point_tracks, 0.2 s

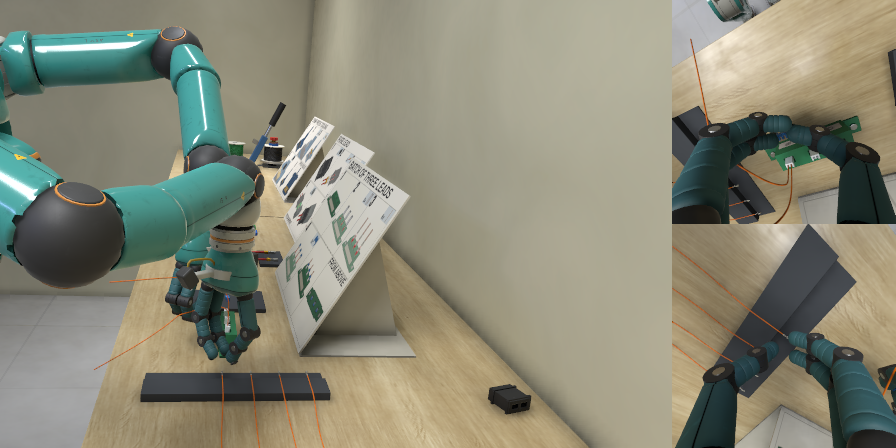R -153 174 920, -9 97 21, -78 -20 59, 10, tips 0 -14 145, 12 13 146, -12 13 146. L -225 145 1041, -15 97 19, 29 -14 95, 1, tips 0 11 130, 12 -1 127, -12 -12 132. Base. Camera 435, 9 -97 -22
0: (229.6, 265.3, 0.894)
1: (232.0, 351.8, 0.911)
2: (217.2, 345.0, 0.929)
3: (0.000, -0.014, 0.145)
4: (0.012, 0.013, 0.146)
5: (-0.012, 0.013, 0.146)
10: (199.6, 241.8, 1.018)
11: (194.5, 313.9, 1.051)
12: (187.9, 317.5, 1.031)
13: (0.000, 0.011, 0.130)
14: (0.012, -0.001, 0.127)
15: (-0.012, -0.012, 0.132)
base: (0.000, 0.000, 0.000)

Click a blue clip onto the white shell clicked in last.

0: (229.7, 265.3, 0.894)
1: (232.2, 351.8, 0.911)
2: (217.3, 345.0, 0.929)
4: (0.012, 0.012, 0.146)
10: (197.8, 246.2, 1.004)
11: (192.6, 319.2, 1.036)
12: (186.5, 322.9, 1.017)
13: (0.000, 0.005, 0.126)
15: (-0.012, -0.001, 0.126)
